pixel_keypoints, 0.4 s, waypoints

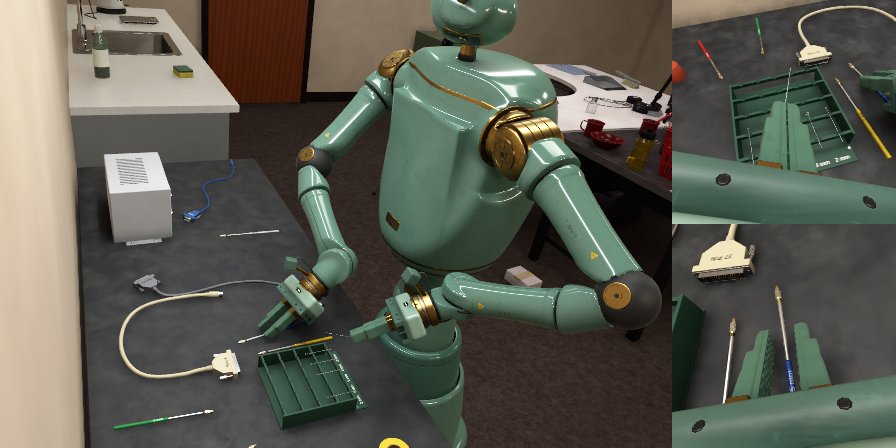R -149 230 1202, -73 67 -13, -53 -45 72, 20. L 40 211 1043, -93 36 2, -8 -25 97, 0. Camera 816, 11 -87 -49

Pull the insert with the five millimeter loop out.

R473590497438655494428636500 L572639520518682514521692516
